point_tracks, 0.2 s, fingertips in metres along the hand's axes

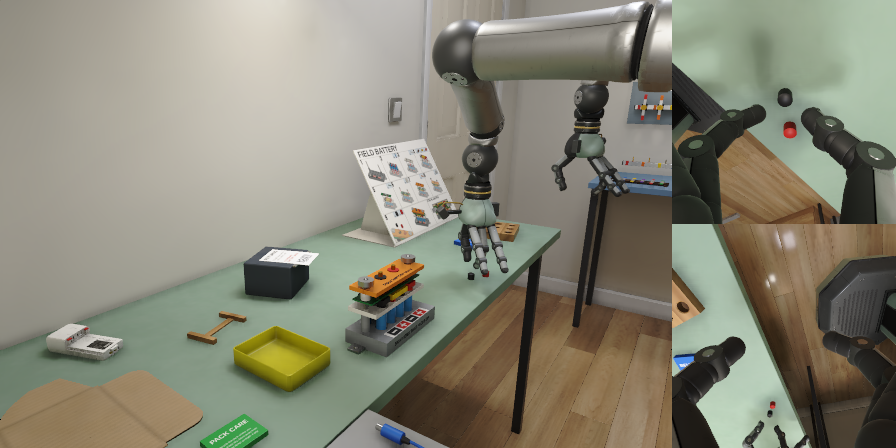R 637 -91 1229, 1 96 28, 65 20 -74, 62, tips 0 -41 138, 23 102 129, 0 39 140, -23 101 131. L 317 81 1091, 0 97 26, -18 -26 95, 29, tips 0 24 145, 23 -103 129, 0 -23 146, -23 -102 129. Base. Camera 428, -1 -96 -27
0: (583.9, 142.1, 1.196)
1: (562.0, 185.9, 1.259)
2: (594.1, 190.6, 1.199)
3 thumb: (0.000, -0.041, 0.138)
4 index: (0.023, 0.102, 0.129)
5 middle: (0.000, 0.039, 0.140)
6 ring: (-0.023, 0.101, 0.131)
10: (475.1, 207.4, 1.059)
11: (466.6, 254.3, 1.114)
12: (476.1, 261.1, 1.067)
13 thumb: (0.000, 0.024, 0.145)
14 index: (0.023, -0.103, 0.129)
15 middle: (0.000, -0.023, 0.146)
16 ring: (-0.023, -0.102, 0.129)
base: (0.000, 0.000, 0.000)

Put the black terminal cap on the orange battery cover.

0: (583.9, 142.2, 1.196)
1: (562.0, 185.9, 1.260)
2: (594.2, 190.7, 1.199)
6 ring: (-0.023, 0.103, 0.128)
10: (475.1, 207.4, 1.059)
11: (467.0, 254.6, 1.112)
12: (475.7, 260.8, 1.070)
13 thumb: (0.000, 0.021, 0.144)
14 index: (0.023, -0.102, 0.129)
15 middle: (0.000, -0.019, 0.145)
16 ring: (-0.023, -0.103, 0.128)
